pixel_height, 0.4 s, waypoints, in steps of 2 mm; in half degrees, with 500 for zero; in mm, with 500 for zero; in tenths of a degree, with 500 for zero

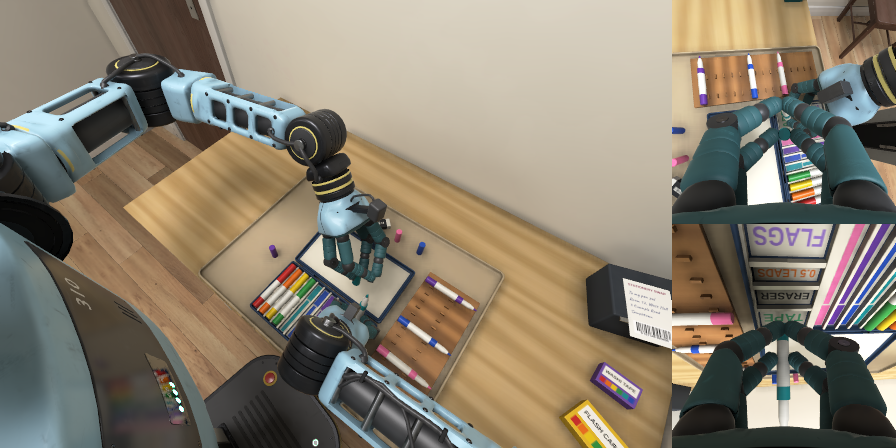R 11 587 171, 23 88 41, -81 -6 58, 0, tips 19 -6 131, 19 7 130, -19 12 132, -19 -14 132. L 30 467 223, 30 78 -55, -75 -16 -64, 0, tips 19 4 131, 19 -9 130, -19 -12 131, -19 14 131. Base. Camera 1431, -3 83 56, 100 3 0

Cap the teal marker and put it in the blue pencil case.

R351321417502491490500t500503499i500497498m500493497r500508497 L363272482499504500500t500497499i500504499m500506498r500494498 B500500500
